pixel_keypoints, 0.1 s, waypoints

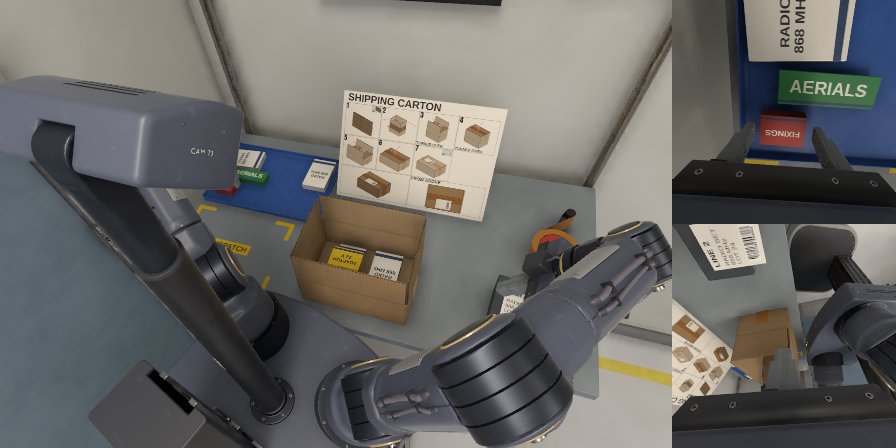R 291 110 737, -43 32 85, -45 74 -50, 0. L -339 -131 1313, 11 60 79, 94 20 -28, 73. Base. Camera 1832, -10 -60 -79

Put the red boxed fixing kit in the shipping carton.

R730573499669588500666602500 L378400511398444515383439507 B500500499
